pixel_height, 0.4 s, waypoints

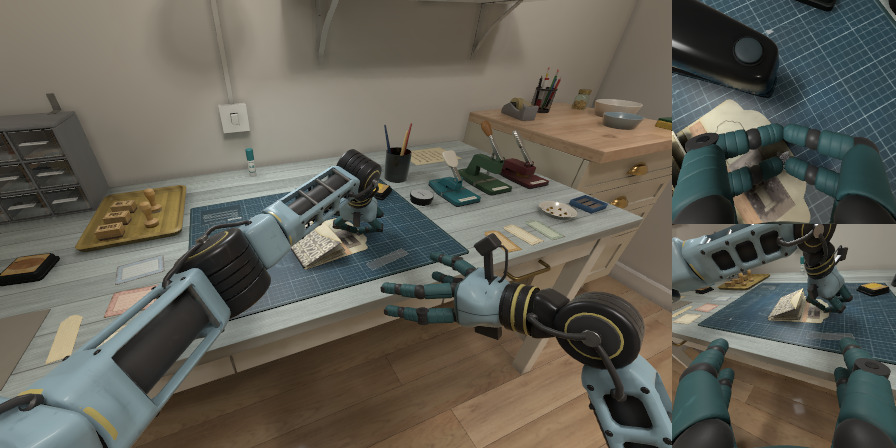R 129 337 352, -66 34 67, 73 10 67, 112, tips 19 -66 131, 19 66 131, -19 66 131, -19 -66 131. L 57 417 634, 7 88 48, 99 0 -14, 0, tips 19 6 108, 19 -7 109, -19 -8 109, -19 9 109. Camera 426, 0 54 84, 100 0 0

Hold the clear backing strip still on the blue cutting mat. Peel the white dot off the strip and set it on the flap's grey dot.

R416281089500501501500t500500500i500500500m500501500r500500500 L357227007500500500500t500501500i500500499m500500499r500499499
